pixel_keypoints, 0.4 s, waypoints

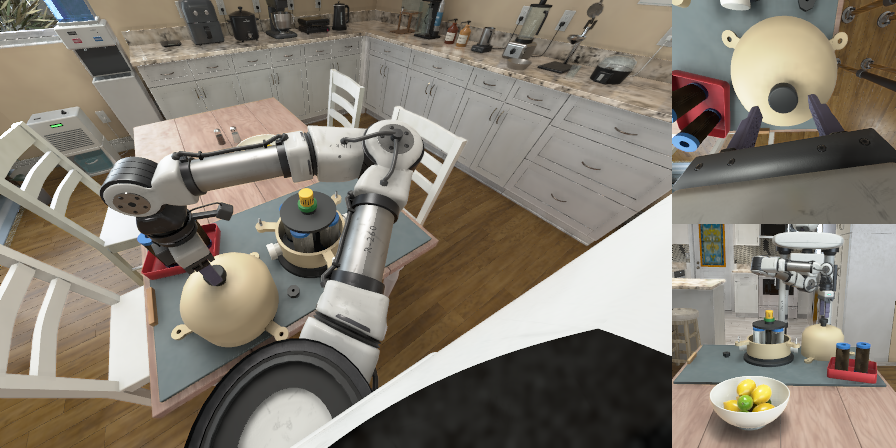R -276 94 483, -1 65 76, 68 56 -47, 65. Base. Head -27 49. Camera 652, 0 -66 -75

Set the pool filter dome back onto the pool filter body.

R357530583374558565389594571 E500500
